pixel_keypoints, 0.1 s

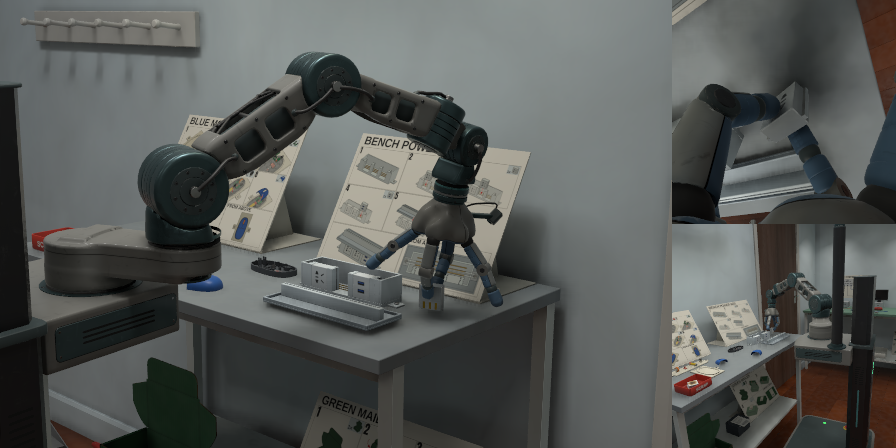R 169 110 1741, -15 95 28, -42 19 -89, 17, tips 0 -18 158, 117 0 144, 0 18 158, -117 0 144. Base. Camera 523, 0 -98 -21

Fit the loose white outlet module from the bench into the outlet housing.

R606464496596559492592563499t500502499i499500501m500495498r501500500 B500500500
